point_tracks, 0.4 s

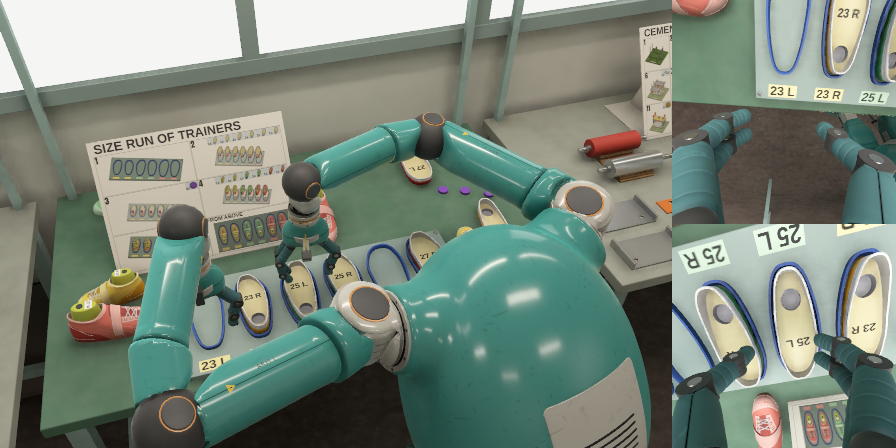R -57 95 1282, 2 73 68, -99 10 -8, 65, tips 0 -41 146, 12 40 147, -12 42 147. L -226 178 1100, 2 73 68, 96 -21 20, 72, tips 0 45 146, 12 -44 147, -12 -44 146. Base. Camera 1015, -2 -74 -67
0: (304.2, 227.0, 1.200)
1: (327.9, 267.4, 1.285)
2: (286.5, 271.6, 1.279)
3: (0.000, -0.041, 0.146)
4: (0.012, 0.040, 0.147)
5: (-0.012, 0.042, 0.147)
10: (194.7, 278.3, 1.018)
11: (232.1, 317.9, 1.109)
12: (179.9, 330.5, 1.090)
13: (0.000, 0.045, 0.146)
14: (0.012, -0.044, 0.147)
15: (-0.012, -0.044, 0.146)
base: (0.000, 0.000, 0.000)

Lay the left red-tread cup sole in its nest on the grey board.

0: (331.4, 180.8, 1.248)
1: (353.8, 231.9, 1.311)
2: (313.3, 217.3, 1.348)
3: (0.000, -0.048, 0.146)
4: (0.012, 0.048, 0.147)
5: (-0.012, 0.047, 0.147)
10: (194.9, 278.3, 1.018)
11: (232.3, 317.9, 1.109)
12: (179.7, 330.5, 1.090)
14: (0.012, -0.045, 0.147)
